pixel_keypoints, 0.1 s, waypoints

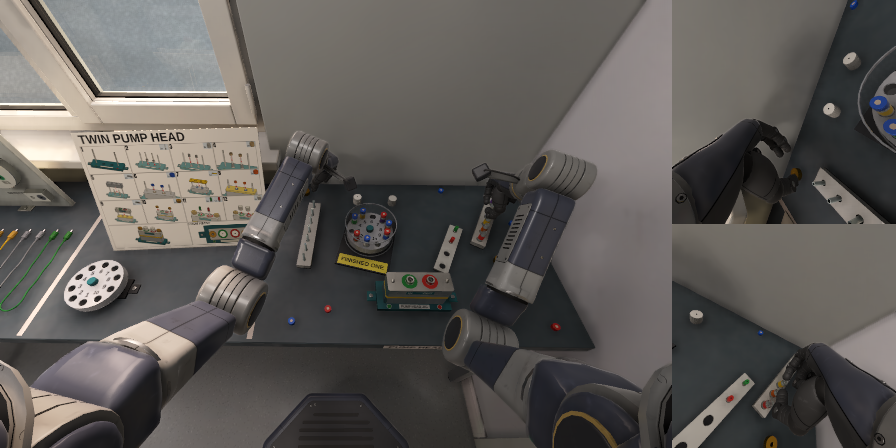R 363 -36 670, -1 62 78, 24 -76 61, 5, tips 17 32 107, 18 62 108, 6 43 74, -9 40 66, -21 39 59. L -46 -117 780, -28 45 85, -49 69 -53, 34, tips 15 -22 124, 24 -71 125, 7 -71 125, -9 -40 66, -21 -39 59. Base. Head 0 52. Camera 636, 0 -61 -79

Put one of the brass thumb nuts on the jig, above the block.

R673419500649480504648473497t500501499i500500500m500500500l500500500 L481400564464443560477426560t500500500i500500500m500499500r499500499l500500500 B500500500 E503500
